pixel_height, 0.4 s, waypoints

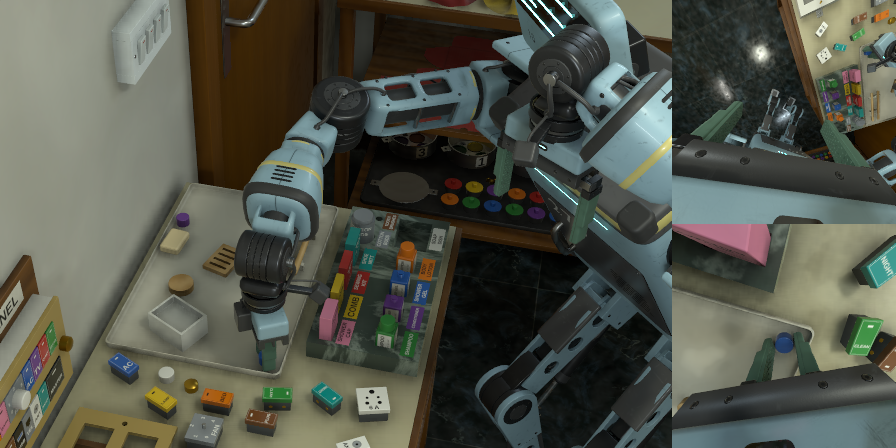R -76 1236 1142, 0 100 0, 29 0 -96, 28. L 276 821 1013, -1 100 0, -68 -1 73, 110. Base. Camera 1255, 2 64 76, 100 -3 0

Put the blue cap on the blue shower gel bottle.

R265350028500500500489 B500500500
